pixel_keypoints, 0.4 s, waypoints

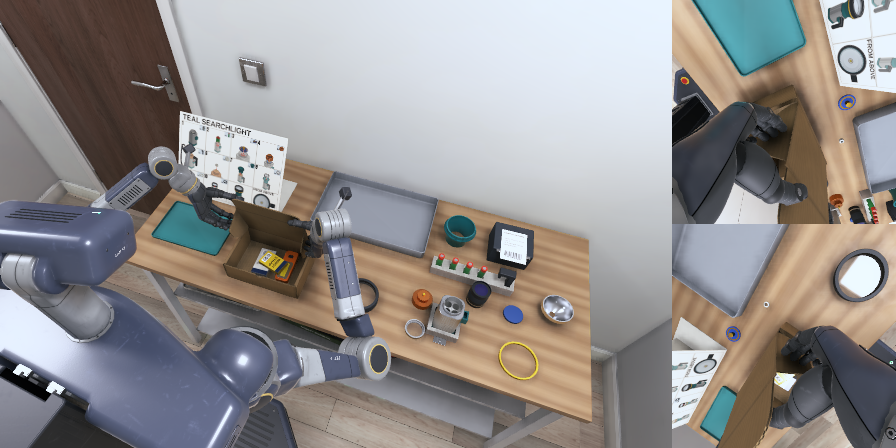R -94 21 1133, -74 -13 66, 52 52 68, 74, tips 15 3 124, 21 91 125, 4 92 125, -12 92 121, -28 94 108. L -287 -41 1185, 92 30 25, 38 -55 -74, 74, tips 15 -2 124, 21 -91 125, 4 -92 125, -12 -93 122, -27 -90 109. Base. Camera 1123, 1 -60 -80

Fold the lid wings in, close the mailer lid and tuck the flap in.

R500523512457496498473521504t501500500i500500500m500500500r500500500l500500500 L360459499405465502398491496t500500500i500500500m500500500r500501499l499497499 B500500500
